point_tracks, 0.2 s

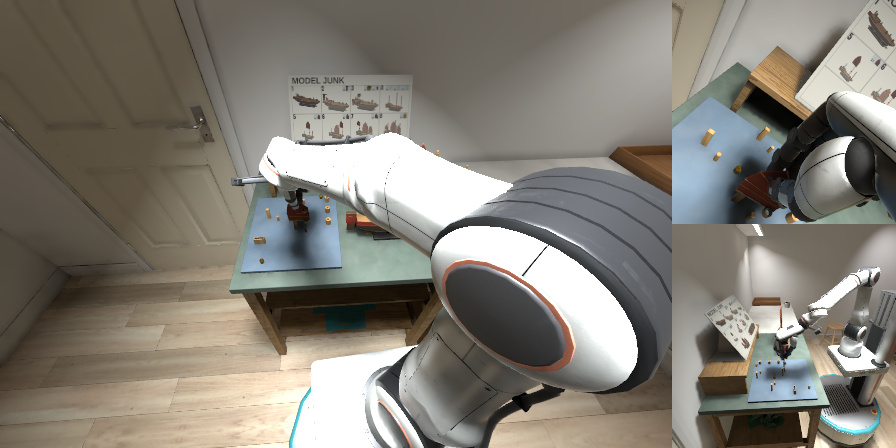R -127 -68 750, -1 60 80, -6 -80 59, 0, tips 21 56 176, 33 73 178, 8 73 177, -14 60 80, -29 55 75. Base. Head -8 47. Camera 648, 0 -68 -73
0: (288.5, 171.3, 0.653)
1: (294.0, 203.5, 0.744)
2: (294.2, 198.6, 0.756)
3: (0.021, 0.056, 0.176)
4: (0.033, 0.073, 0.178)
5: (0.008, 0.073, 0.177)
6: (-0.014, 0.060, 0.080)
7: (-0.029, 0.055, 0.075)
base: (0.000, 0.000, 0.000)
head: (-0.140, 0.822)

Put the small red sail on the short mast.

0: (296.2, 162.7, 0.638)
1: (300.8, 196.6, 0.728)
2: (300.9, 191.8, 0.740)
3: (0.024, 0.085, 0.164)
4: (0.029, 0.058, 0.172)
5: (0.008, 0.060, 0.170)
6: (-0.014, 0.061, 0.079)
7: (-0.028, 0.055, 0.076)
